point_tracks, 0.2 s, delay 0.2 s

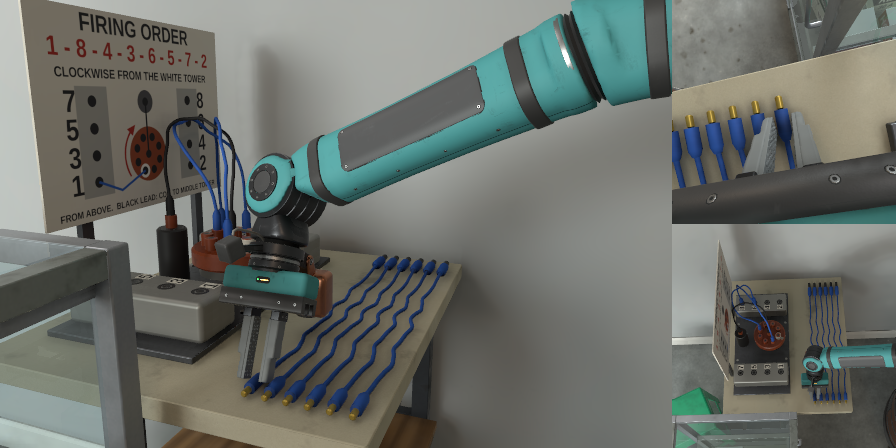R -96 176 667, -15 97 -18, -94 -8 33, 18. Camera 1142, 0 -97 -22
0: (272.2, 270.6, 0.690)
1: (269.6, 371.6, 0.661)
2: (241.3, 366.3, 0.674)

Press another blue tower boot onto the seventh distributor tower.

0: (272.5, 273.5, 0.690)
1: (270.0, 374.5, 0.662)
2: (241.7, 369.2, 0.674)
